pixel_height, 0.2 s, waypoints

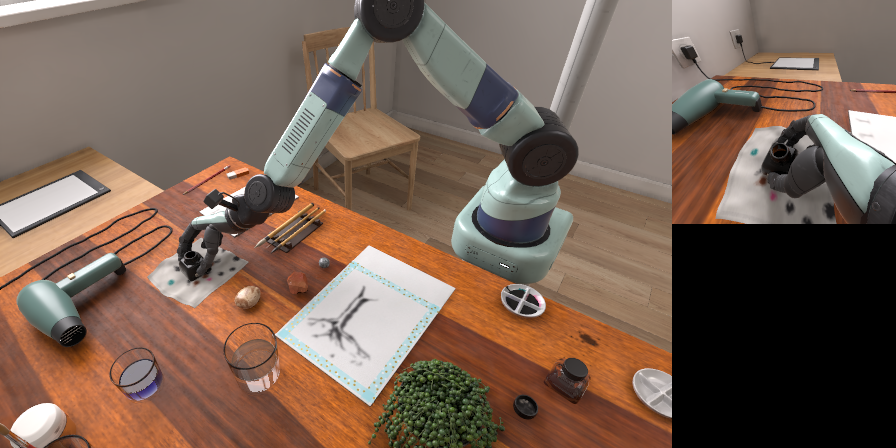R -319 579 581, -42 77 -47, -75 -1 66, 43, tips 16 17 124, 24 76 125, 7 75 125, -10 43 56, -22 42 51. Camera 601, -2 64 77, 100 3 0

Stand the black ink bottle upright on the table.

R193262021500500500510t500492500i500509500m500509500r500499501l501500500
